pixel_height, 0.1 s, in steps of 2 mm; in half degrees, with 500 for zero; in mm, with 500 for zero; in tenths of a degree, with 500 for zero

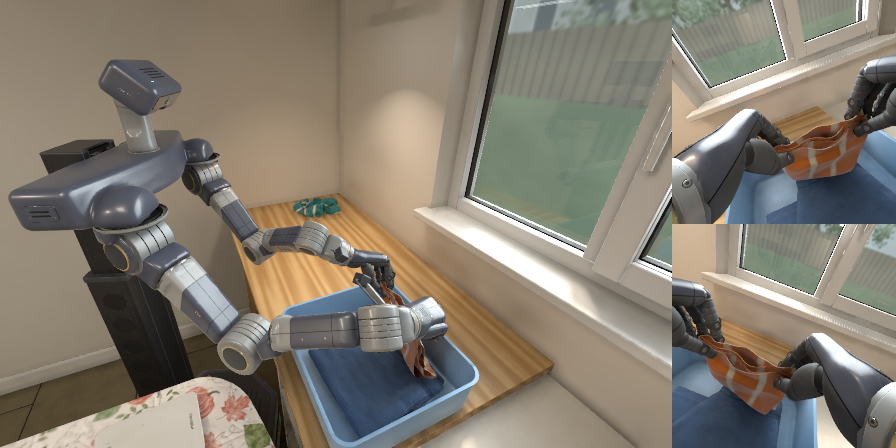R 179 519 512, 9 89 45, 87 -29 40, 0, tips 15 36 125, 22 52 126, 1 50 126, -13 47 122, -28 49 109. L 129 519 626, 40 89 -23, -87 29 -40, 0, tips 15 -37 125, 21 -51 126, 5 -53 127, -13 -47 122, -27 -49 110. Base. Camera 1542, 0 46 89, 100 0 0

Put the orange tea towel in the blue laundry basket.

R413326507t504533485i497481491m503489494r500500500l500500500 L384292507t504466484i498520491m500513493r500500500l500499500 B500500500
